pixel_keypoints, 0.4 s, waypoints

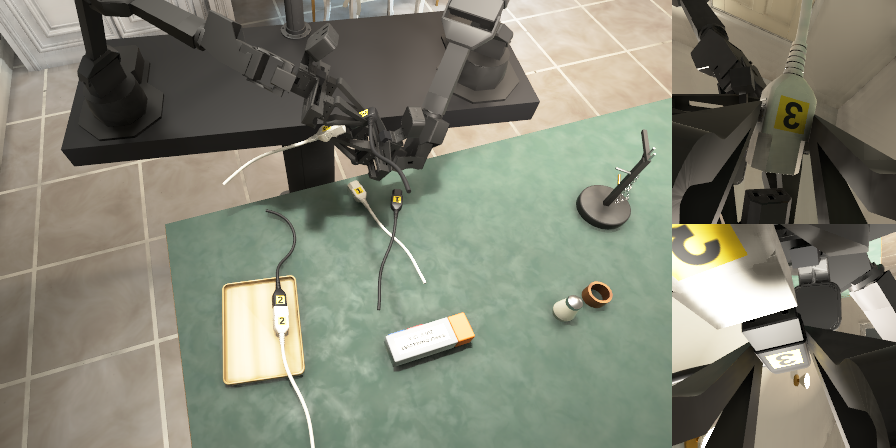R 46 -197 793, 89 34 30, 7 -76 65, 25. L 0 -172 828, -81 -15 -56, 15 87 -46, 29. Camera 1644, -1 -52 -85

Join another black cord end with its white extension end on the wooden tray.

R463293501523346502524326498 L547386501502375503498349500
